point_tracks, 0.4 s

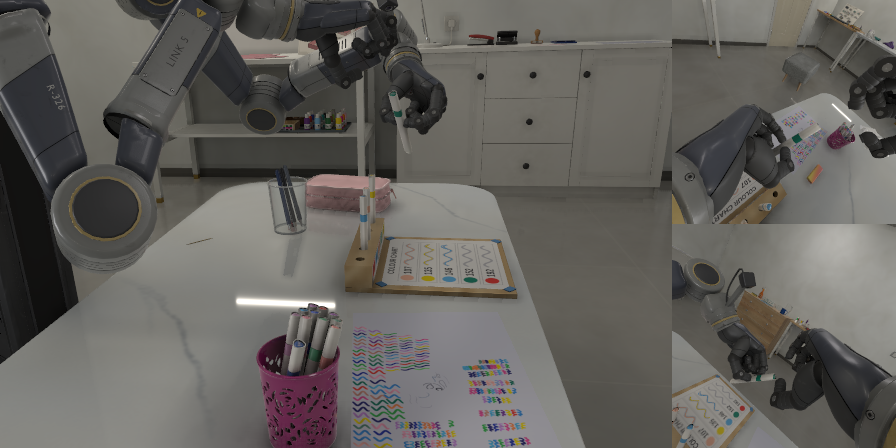R 54 -213 788, 55 65 52, 77 -63 -3, 20, tips 17 23 107, 17 72 107, 6 44 74, -10 40 66, -21 39 60. L 96 -142 849, -47 79 -40, -85 -27 46, 1, tips 18 -34 106, 19 -55 109, 7 -45 64, -10 -43 57, -22 -42 52. Base. Camera 404, -3 -94 -33
0: (325.8, -6.4, 0.725)
1: (363.1, 78.0, 0.788)
2: (385.9, 59.1, 0.787)
3: (0.017, 0.023, 0.107)
4: (0.017, 0.072, 0.107)
5: (0.006, 0.044, 0.074)
6: (-0.010, 0.040, 0.066)
7: (-0.021, 0.039, 0.060)
10: (431.7, 71.6, 0.897)
11: (393.2, 125.8, 0.854)
12: (405.8, 128.5, 0.844)
13: (0.018, -0.034, 0.106)
14: (0.019, -0.055, 0.109)
15: (0.007, -0.045, 0.064)
16: (-0.010, -0.043, 0.057)
17: (-0.022, -0.042, 0.052)
base: (0.000, 0.000, 0.000)

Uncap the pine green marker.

0: (305.0, 5.0, 0.768)
1: (358.6, 79.1, 0.800)
2: (376.2, 59.4, 0.802)
4: (0.018, 0.067, 0.107)
10: (432.3, 70.8, 0.897)
11: (394.0, 125.3, 0.854)
12: (406.1, 127.8, 0.845)
13: (0.018, -0.038, 0.104)
14: (0.020, -0.050, 0.105)
15: (0.007, -0.044, 0.064)
17: (-0.021, -0.041, 0.051)
